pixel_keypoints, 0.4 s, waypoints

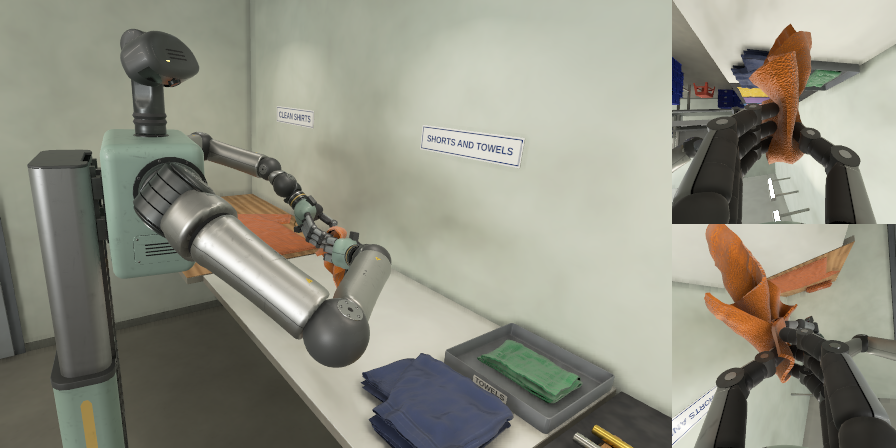R 3 69 1204, -30 -7 95, -94 -14 -31, 1, tips 0 -7 143, 23 4 145, 0 12 147, -23 6 145. L -17 42 1281, 61 70 -37, 72 -29 63, 13, tips 0 15 144, 23 -15 146, 0 -16 146, -23 -15 146. Base. Camera 722, 5 -95 -30

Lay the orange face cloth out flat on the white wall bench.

R515544500503536499498535501t500506498i500499500m500493498r500499500 L470478500499516503487523497t500508501i500493500m500494501r500494501 B500500500
